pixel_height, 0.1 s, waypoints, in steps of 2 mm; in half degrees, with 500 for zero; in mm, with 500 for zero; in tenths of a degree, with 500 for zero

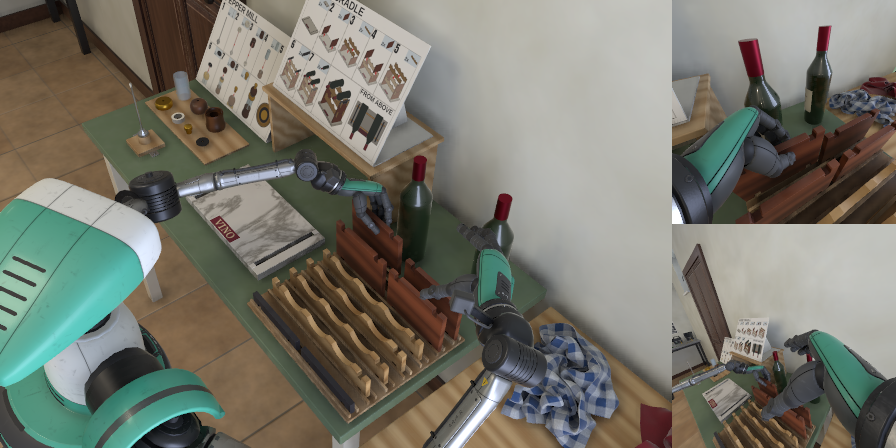R 165 773 683, -52 53 67, 54 -40 74, 96, tips 15 -12 123, 21 106 124, 4 106 125, -13 107 122, -28 104 102. L 98 1089 1073, 36 82 -44, -88 14 -45, 7, tips 16 -32 124, 22 -56 125, 4 -53 124, -13 -50 121, -28 -52 110. Base. Camera 2087, 0 71 70, 100 0 0

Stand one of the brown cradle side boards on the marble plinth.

R446261657500500500500t500500500 L373192544500500500493t501484495i499510496m500504498r500502499l500499500 B500500500
